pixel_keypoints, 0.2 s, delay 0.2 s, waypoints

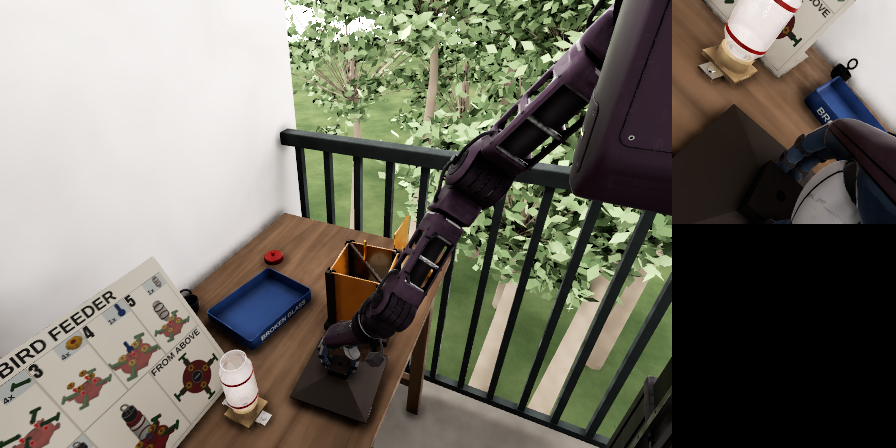R 9 282 764, 4 85 53, -92 -17 34, 34, tips 12 16 104, 20 62 105, 5 62 105, -8 35 47, -18 35 43. Base. Camera 1450, -4 -85 -53

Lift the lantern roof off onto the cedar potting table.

R502649505513715509495707502t502519495i499490498m500490497r500499501l501499501 B500500500
